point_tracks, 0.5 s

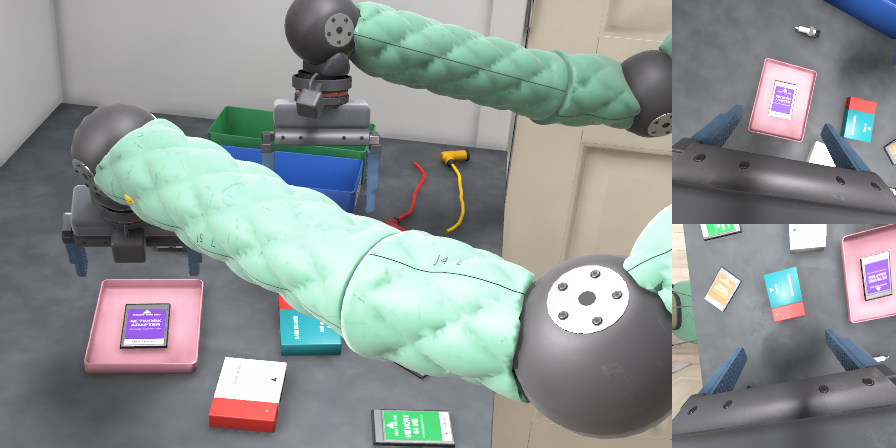R -20 -27 1298, -2 96 27, -100 0 -9, 110. L -215 43 1172, -8 53 85, 100 0 9, 110. Camera 1570, 4 -86 -51
0: (320.6, 101.6, 1.265)
1: (372.2, 200.5, 1.304)
2: (264.8, 200.5, 1.292)
10: (127.6, 202.1, 1.071)
11: (197.2, 261.9, 1.178)
12: (76.3, 262.6, 1.167)

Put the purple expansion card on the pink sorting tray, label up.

0: (320.5, 101.6, 1.266)
1: (372.0, 200.7, 1.304)
2: (264.5, 200.5, 1.292)
10: (126.1, 185.0, 1.059)
11: (196.9, 246.8, 1.166)
12: (74.7, 247.7, 1.154)
